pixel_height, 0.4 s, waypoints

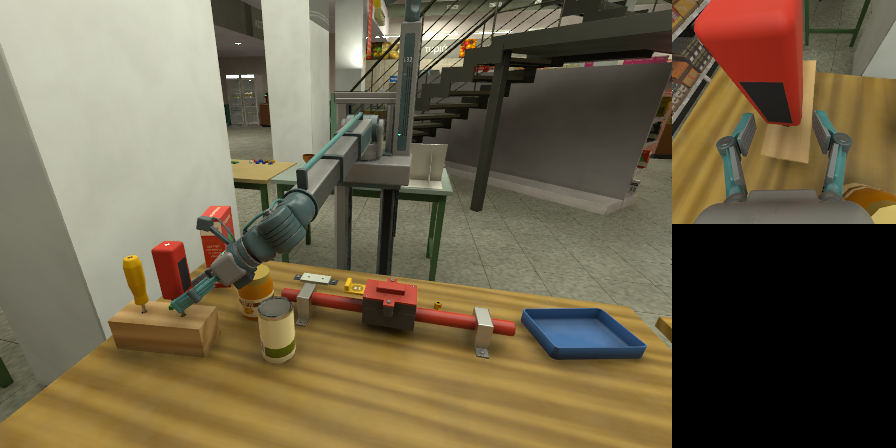R -290 366 518, -82 55 -13, -6 14 99, 70. Base. Camera 485, 0 39 92, 100 0 0

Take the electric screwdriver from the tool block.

R177273166514518455497
